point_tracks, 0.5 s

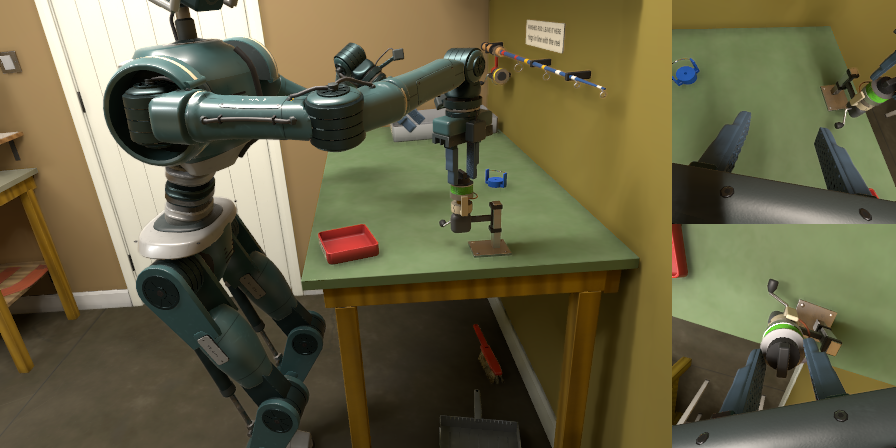R 250 -97 969, 10 90 42, 86 -29 42, 38. L 183 -237 1143, 72 69 -1, -40 41 -82, 64. Base. Camera 503, -10 -91 -41
0: (461.8, 113.7, 0.919)
1: (450.0, 177.9, 0.957)
2: (472.3, 170.6, 0.982)
10: (376.4, 85.5, 1.143)
11: (408.4, 125.6, 1.109)
12: (418.3, 116.9, 1.177)
base: (0.000, 0.000, 0.000)

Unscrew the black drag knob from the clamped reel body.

0: (461.8, 113.5, 0.920)
1: (446.9, 172.9, 0.984)
2: (476.1, 175.2, 0.956)
10: (376.4, 85.4, 1.143)
11: (408.4, 125.6, 1.108)
12: (418.3, 116.8, 1.177)
